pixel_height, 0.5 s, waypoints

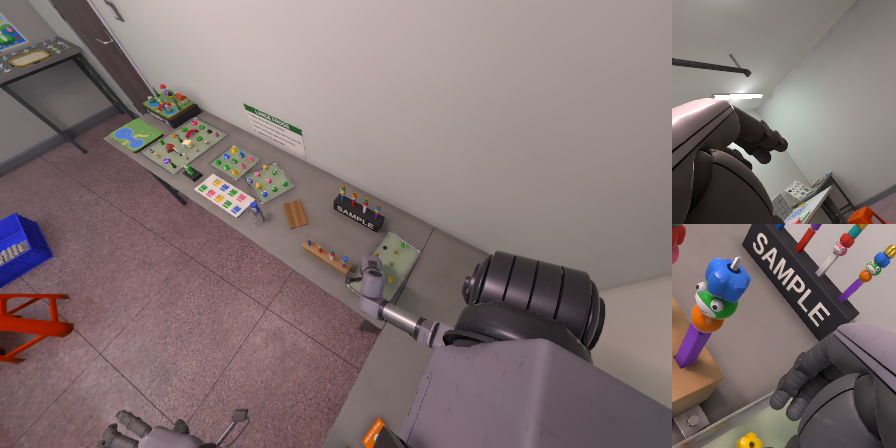R 119 913 299, 0 100 0, 15 0 99, 30, tips 15 25 125, 22 69 126, 5 69 125, -11 41 66, -27 37 59. L -378 599 -125, -77 61 19, 58 79 -19, 96, tips 15 12 123, 26 -105 124, 5 -106 125, -16 -106 122, -40 -102 103. Base. Camera 983, 0 87 50, 100 0 0

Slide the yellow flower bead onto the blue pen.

R362273020500501499499t500500500i500500500m500500500r500500500l500500500 L150423384 B500500500
